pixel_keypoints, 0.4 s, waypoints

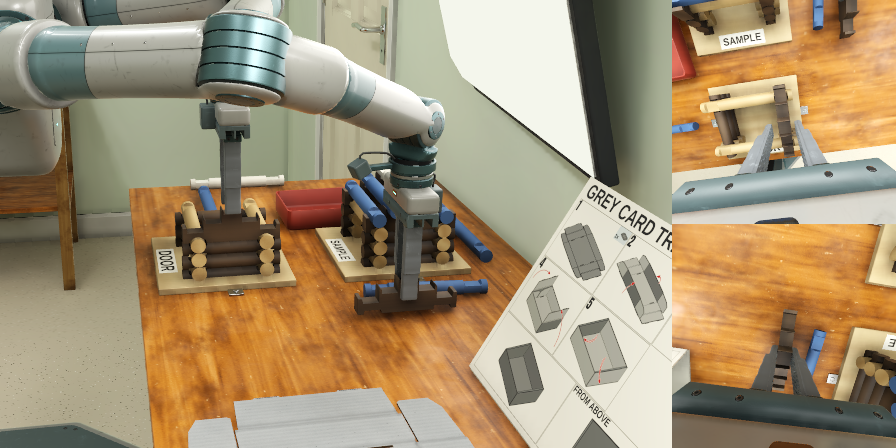R 106 96 1484, -3 94 33, -22 -33 92, 23. L -168 -36 1561, -2 94 33, 22 33 -92, 40. Base. Camera 620, 2 -94 -33

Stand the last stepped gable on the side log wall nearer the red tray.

R517383525514499530511493516 L386325555382437555392424551 B500500500
